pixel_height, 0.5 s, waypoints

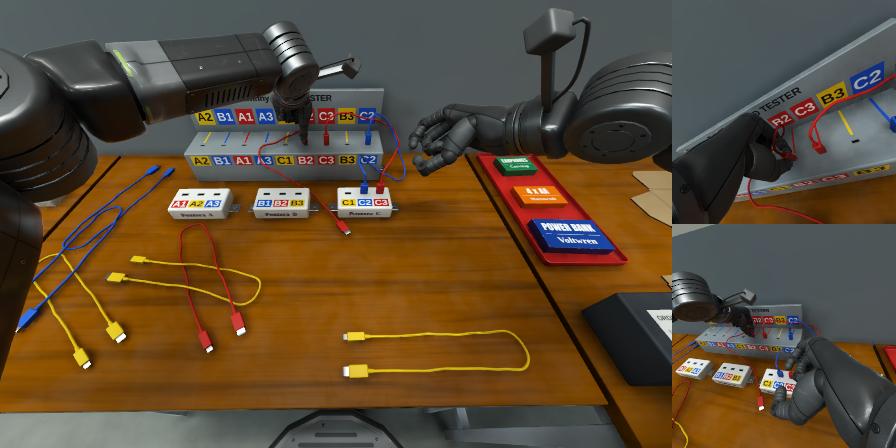R 116 233 334, -71 71 4, 5 0 100, 15, tips 17 26 106, 17 68 107, 6 43 74, -10 40 66, -21 39 60. L -76 308 533, 2 100 9, 24 8 -97, 0, tips 12 -38 124, 18 -56 126, 7 -45 62, -10 -43 56, -22 -42 51. Base. Head 0 36. Camera 423, 0 76 64, 100 0 0

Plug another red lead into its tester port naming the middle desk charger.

R409156190500500500501t500500500i500500500m500500500r500500500l500500500 L303135110499500500500t504485495i501516494m500500500r500501500l501501500 B500500500 E499500
